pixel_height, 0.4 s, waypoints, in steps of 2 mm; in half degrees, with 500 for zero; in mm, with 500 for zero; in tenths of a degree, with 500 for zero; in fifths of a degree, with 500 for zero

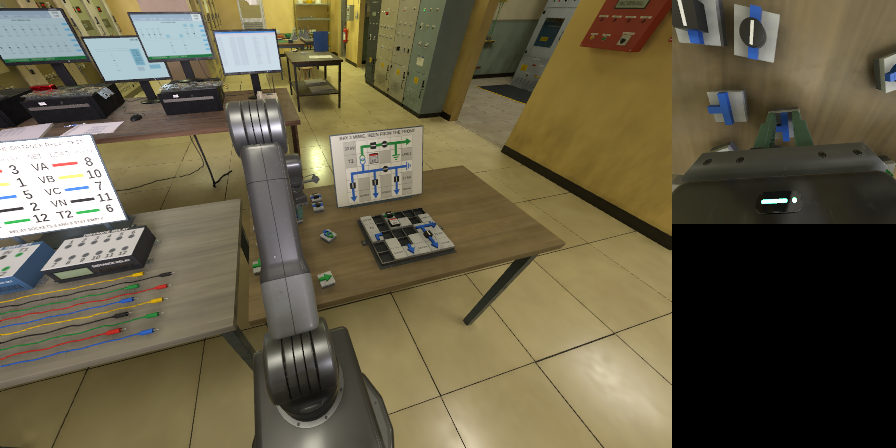R -156 629 726, 0 100 0, 52 -1 -85, 23. Base. Head -16 43. Camera 1469, 0 69 73, 100 0 0

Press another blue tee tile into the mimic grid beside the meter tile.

R298213419500501500477 B500500500
